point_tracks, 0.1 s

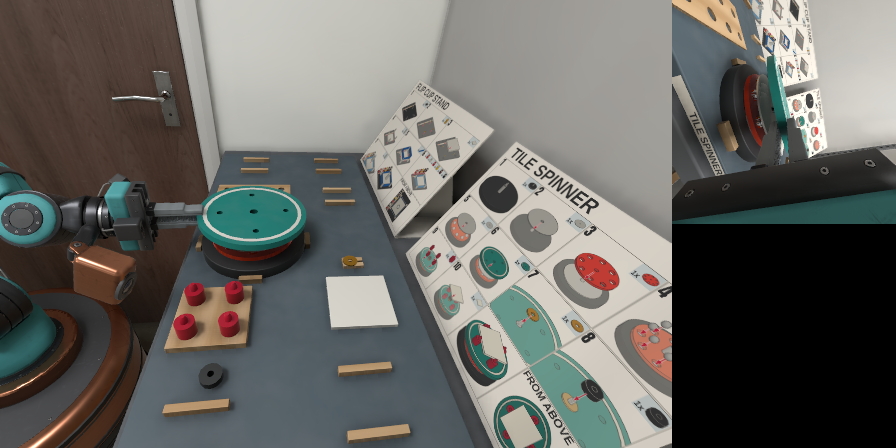R -244 -16 549, 96 -4 27, 13 -81 -57, 11. Base. Camera 422, 7 -80 -59
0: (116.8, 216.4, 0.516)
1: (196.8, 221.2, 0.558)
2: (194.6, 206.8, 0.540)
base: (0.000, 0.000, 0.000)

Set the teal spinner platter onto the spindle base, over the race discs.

0: (118.9, 219.8, 0.520)
1: (197.7, 221.7, 0.559)
2: (196.2, 212.2, 0.547)
